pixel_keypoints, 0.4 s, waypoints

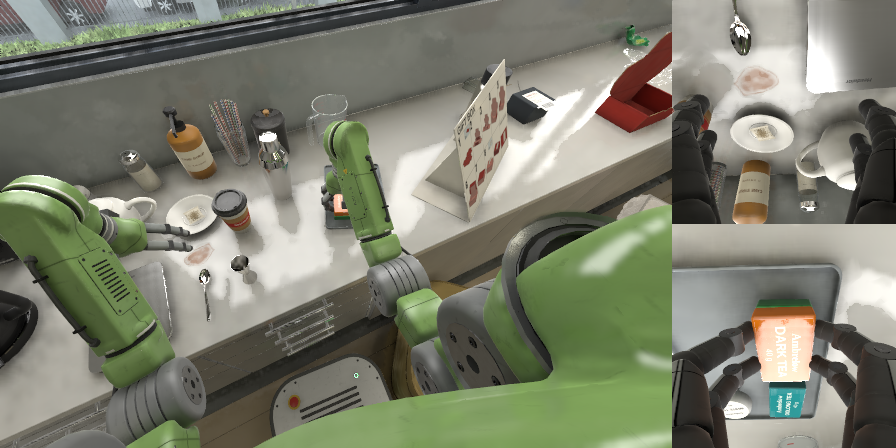R 20 -63 770, -1 43 90, -100 4 -2, 45, tips 19 -30 146, 18 31 146, -18 31 146, -18 -30 146. L -409 57 576, -11 29 95, -94 28 -20, 126, tips 18 74 147, 18 -74 147, -18 -74 147, -18 74 147. Base. Head -20 56. Camera 650, 0 -56 -83

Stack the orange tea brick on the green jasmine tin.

R507431500519466500493467500t500493500i500506501m500507501r500492501 L277518500t500499500i500501500m500500500r500500500 B499500500
